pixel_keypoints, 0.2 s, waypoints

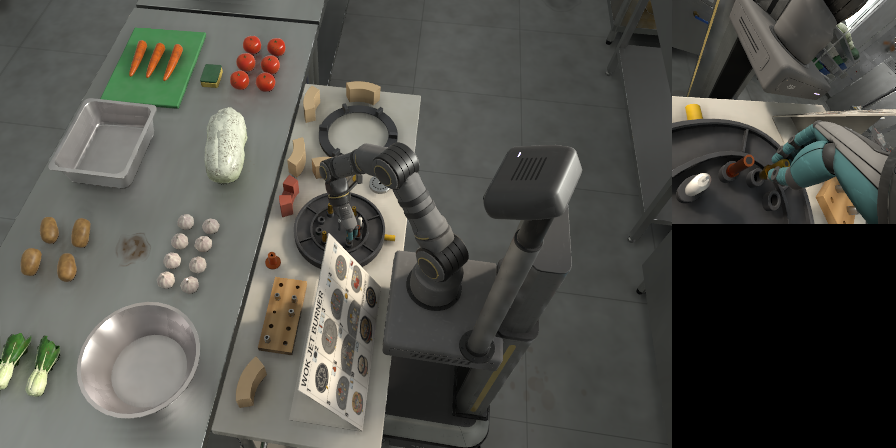R 41 31 1755, 1 56 83, 32 78 -53, 7, tips 12 30 105, 18 49 106, 4 49 105. Base. Camera 1560, -1 -56 -83

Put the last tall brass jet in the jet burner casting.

R513481503512512502514519504t501509498i500495498m500496498 B500500500
